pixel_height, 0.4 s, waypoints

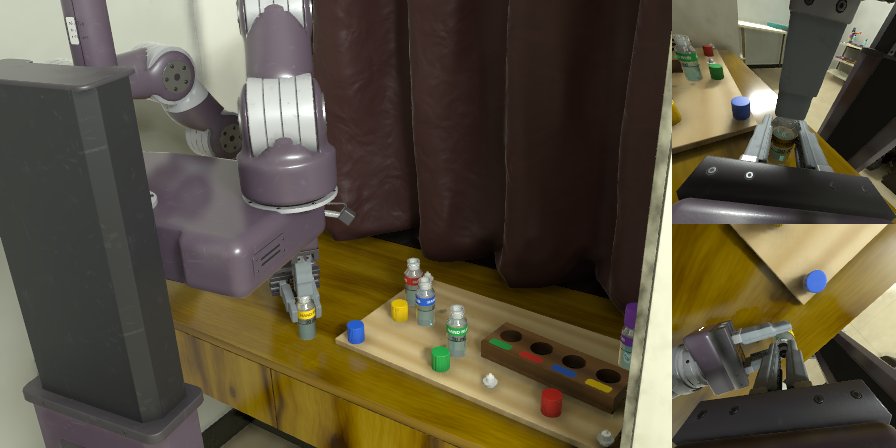R -101 666 1176, 0 100 -1, 26 -1 -96, 12. L -101 715 1175, 26 27 -93, -96 0 -27, 33. Base. Camera 770, -3 42 91, 100 6 0

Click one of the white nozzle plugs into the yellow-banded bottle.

R302284106500500500497 L305309055500500500497 B500500500
